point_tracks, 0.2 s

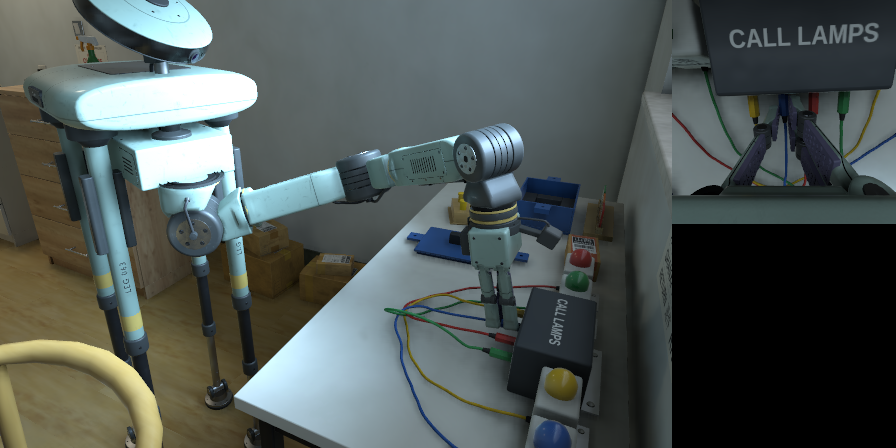R 250 135 704, 19 94 29, -52 35 -78, 11. Base. Camera 466, -1 -91 -40
0: (494.9, 238.5, 0.669)
1: (504.6, 307.9, 0.716)
2: (499.5, 318.2, 0.692)
base: (0.000, 0.000, 0.000)

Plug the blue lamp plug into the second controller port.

0: (494.5, 238.2, 0.669)
1: (504.9, 305.2, 0.722)
2: (497.4, 320.4, 0.687)
